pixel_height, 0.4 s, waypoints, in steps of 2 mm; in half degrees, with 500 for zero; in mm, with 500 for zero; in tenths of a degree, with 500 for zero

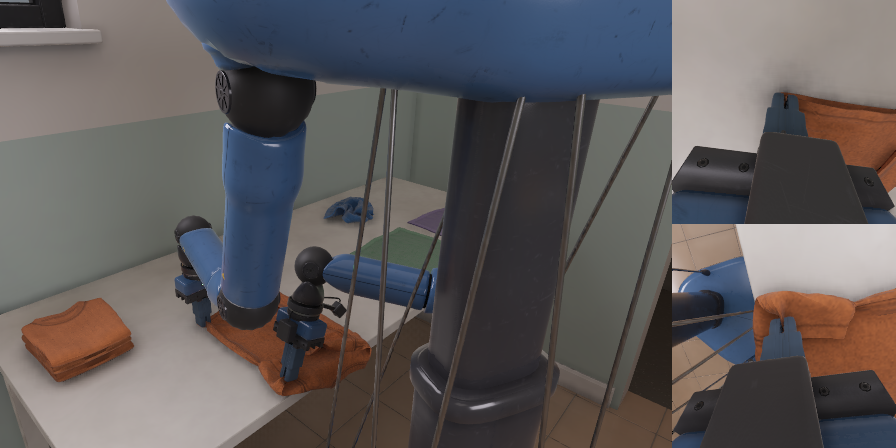R -79 660 773, -21 95 -23, -73 0 68, 3. L -298 669 963, 0 100 1, 68 -1 73, 3. Base. Camera 1484, 1 40 92, 100 -2 0

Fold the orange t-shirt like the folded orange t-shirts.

R291360422500500500497 L203316410497499501501 B500500500
